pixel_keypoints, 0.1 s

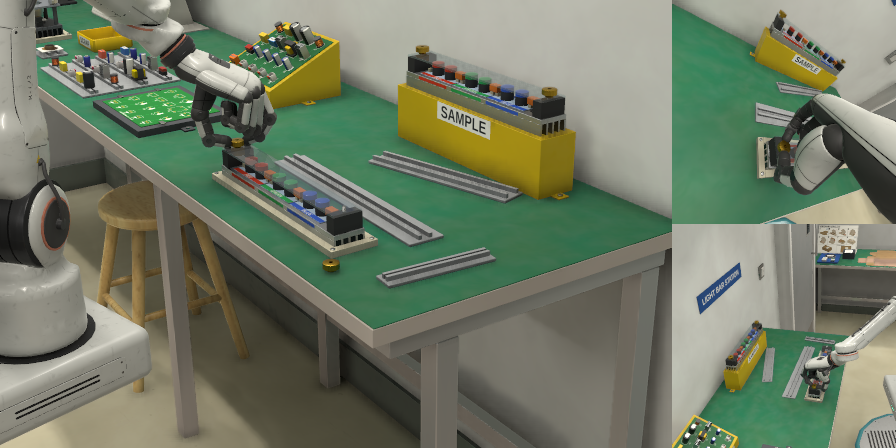R -172 -133 1917, 7 91 40, 100 -9 2, 6, tips 21 47 154, 27 85 156, 9 64 89, -14 61 80, -31 59 73. Base. Camera 688, -3 -92 -39

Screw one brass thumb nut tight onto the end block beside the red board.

R394288502396385502406386499t508515493i502486493m500499500r500500500l501500501 B500500500
